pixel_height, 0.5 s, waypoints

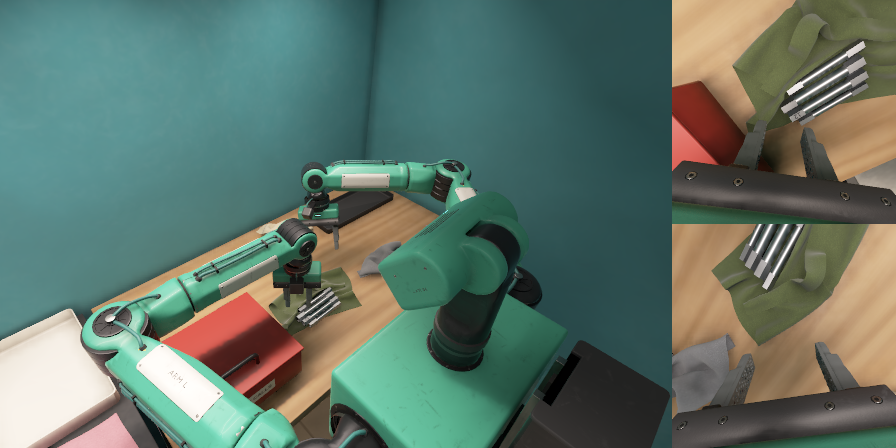R -13 746 871, 13 97 -21, -99 14 3, 70. L -68 754 664, -1 100 3, 100 0 4, 40. Base. Camera 841, 2 61 79, 100 -3 0

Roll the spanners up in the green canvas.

R313245093484465502520 L303300082510463504504 B500500500
